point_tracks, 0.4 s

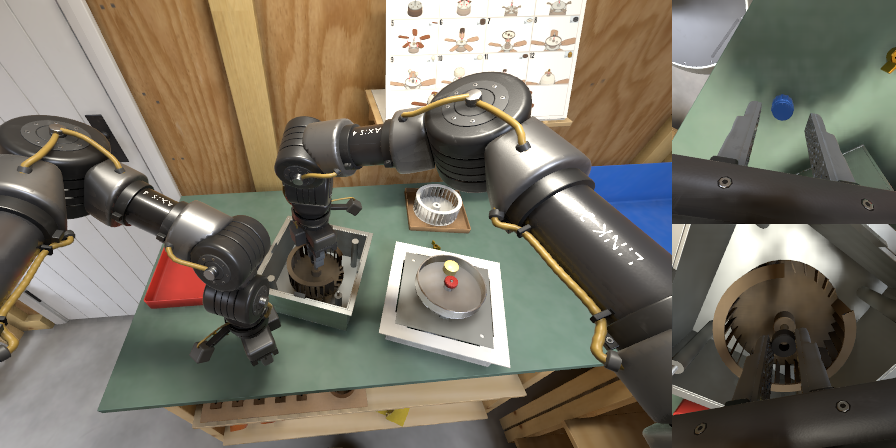R -45 73 675, 0 68 73, 49 64 -59, 22. L -145 245 602, 0 68 73, -49 -64 59, 42. Base. Head 0 47. Camera 649, 0 -68 -73
0: (311.8, 218.3, 0.587)
1: (310.6, 249.3, 0.687)
2: (319.0, 262.5, 0.662)
10: (249.2, 319.7, 0.514)
11: (256.6, 333.3, 0.621)
12: (267.4, 360.7, 0.584)
base: (0.000, 0.000, 0.000)
head: (0.001, 0.819)

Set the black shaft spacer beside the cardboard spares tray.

0: (344.0, 193.1, 0.558)
1: (340.2, 232.6, 0.651)
2: (344.9, 238.9, 0.640)
10: (253.1, 275.0, 0.472)
11: (260.0, 297.3, 0.580)
12: (272.4, 325.8, 0.541)
